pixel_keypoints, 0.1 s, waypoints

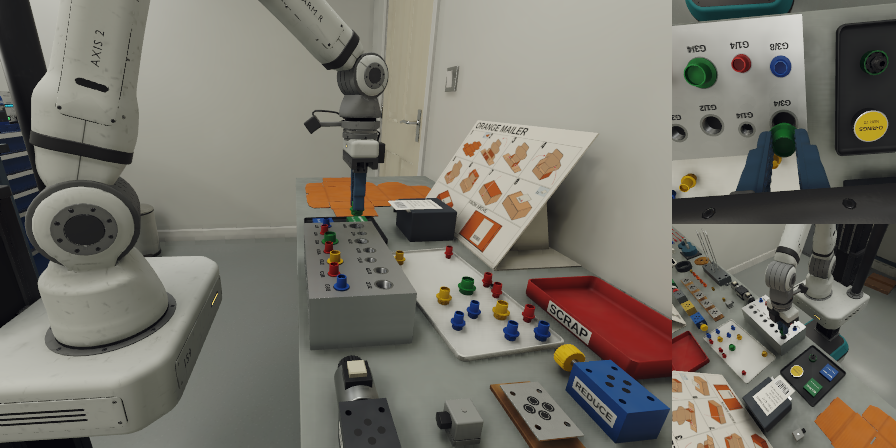R 41 -43 658, -2 94 34, -12 -34 93, 19. Base. Camera 1114, 1 -94 -34

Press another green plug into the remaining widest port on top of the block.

R522390512521485525518480498
